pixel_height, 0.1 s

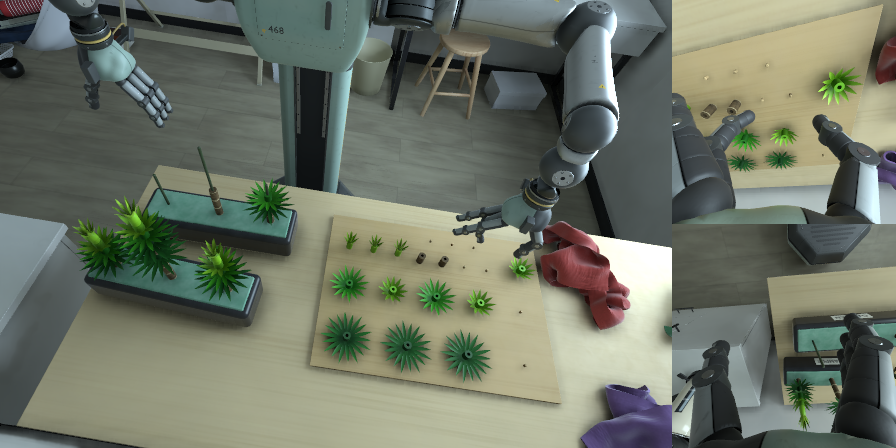R -392 552 627, 0 100 0, 99 0 -14, 126, tips 0 -75 145, 23 74 147, 0 74 147, -23 74 147. L 427 700 419, -7 99 -12, 92 2 -39, 68, tips 0 44 145, 23 -103 129, 0 -42 147, -23 -102 129. Base. Camera 805, 7 84 55, 100 -8 0

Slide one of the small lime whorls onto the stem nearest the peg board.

R127107252t500500500i500500500m500500500r500500500 L518253082499498499501t500500500i500500500m500500500r500500500 B500500500
